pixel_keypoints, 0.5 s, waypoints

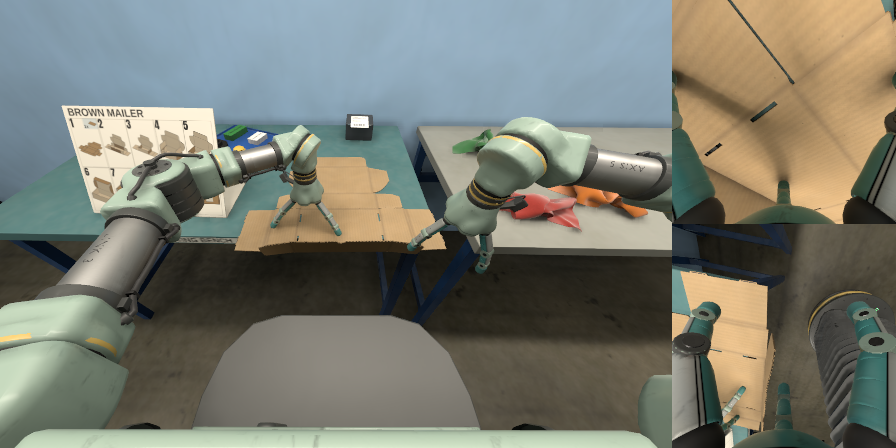R 251 39 504, 0 57 82, -36 76 -53, 142, tips 0 -82 146, 71 41 146, -71 41 146. L -80 -16 693, 0 69 73, 15 -72 68, 142, tips 0 109 127, 96 -55 128, -95 -56 128. Base. Head 0 47. Camera 492, 0 -68 -73

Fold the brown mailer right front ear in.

R630513628613516593600595616t500501501i500500500m500501500 L471455521480472517468528522t500497502i487504509m509503507 B500500500
